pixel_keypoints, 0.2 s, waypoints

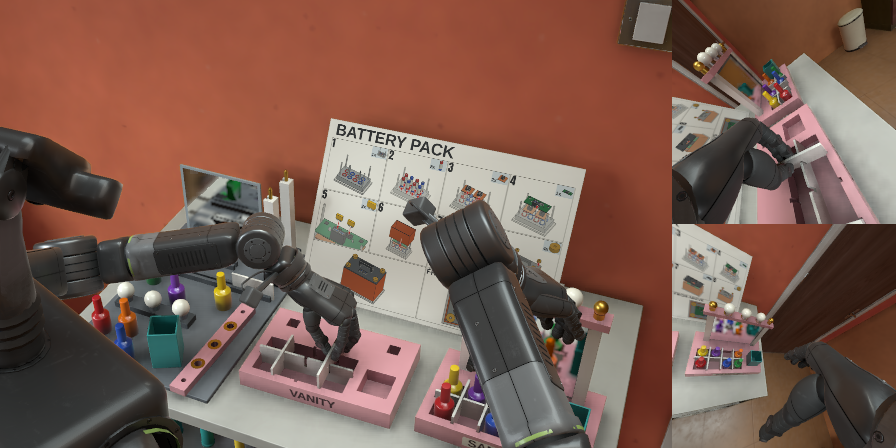R 207 138 985, 0 81 59, 85 -32 43, 96, tips 15 -12 123, 21 106 124, 4 106 125, -13 107 122, -28 104 102. L -4 203 1368, 8 81 58, -96 -11 28, 0, tips 15 -38 124, 23 -51 126, 6 -54 125, -10 -43 56, -22 -42 51. Camera 1039, -1 -80 -59

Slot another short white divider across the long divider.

R689555500 L492600506492686503503689503t502488496i498508497m499506497r500500500l500500500
